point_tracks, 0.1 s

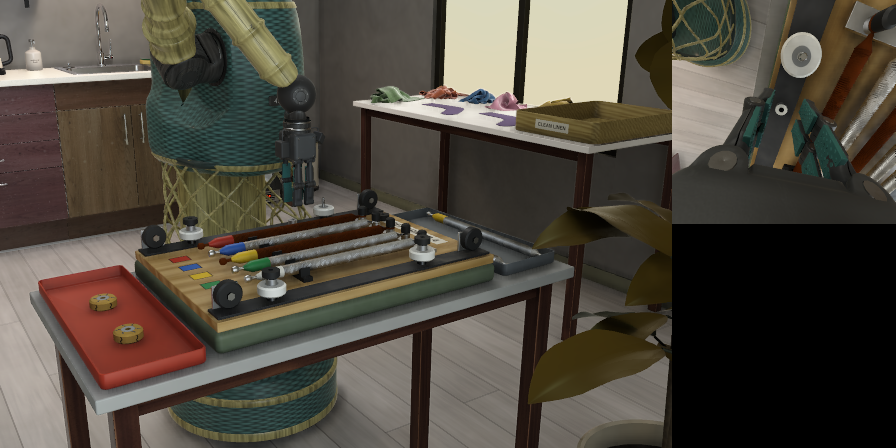R -87 -66 1676, 0 96 29, 53 25 -81, 35. Base. Camera 556, -1 -96 -29
0: (296.3, 142.7, 1.641)
1: (291.1, 191.7, 1.698)
2: (302.9, 197.0, 1.653)
base: (0.000, 0.000, 0.000)

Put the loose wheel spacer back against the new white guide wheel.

0: (295.9, 151.7, 1.645)
1: (291.2, 200.3, 1.703)
2: (303.1, 205.7, 1.658)
